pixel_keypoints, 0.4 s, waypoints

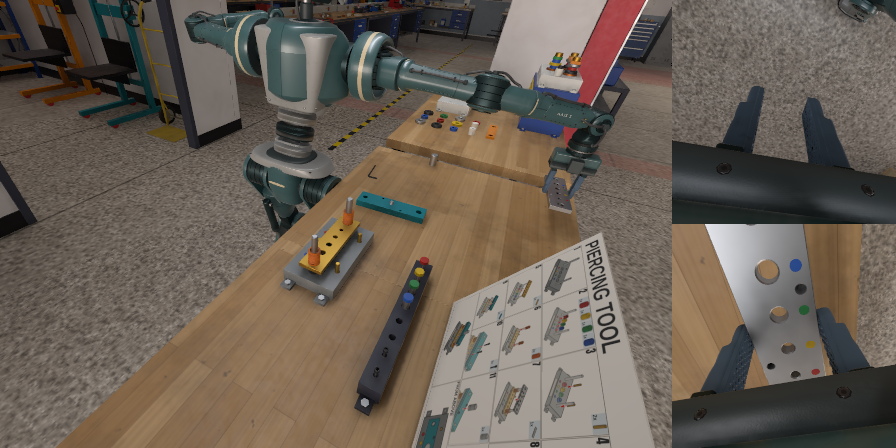R 662 -98 965, -6 80 59, 91 29 -30, 56. L -257 -669 1423, -7 79 60, -23 58 -78, 35. Base. Camera 549, 6 -79 -61

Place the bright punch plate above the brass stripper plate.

R727383517697436509720441524 L440226500439274500443270500 B500500500
